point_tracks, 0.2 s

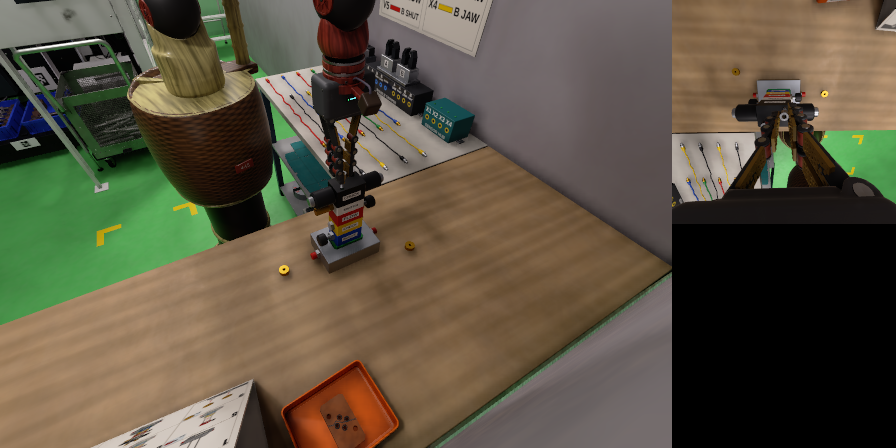R 11 -108 591, 1 67 74, -87 37 -32, 13. Base. Camera 650, 0 -67 -74
0: (341.2, 109.5, 0.502)
1: (348.1, 165.2, 0.596)
2: (333.5, 170.4, 0.585)
base: (0.000, 0.000, 0.000)

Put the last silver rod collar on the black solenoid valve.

0: (340.7, 112.7, 0.506)
1: (346.7, 167.9, 0.599)
2: (334.1, 172.4, 0.590)
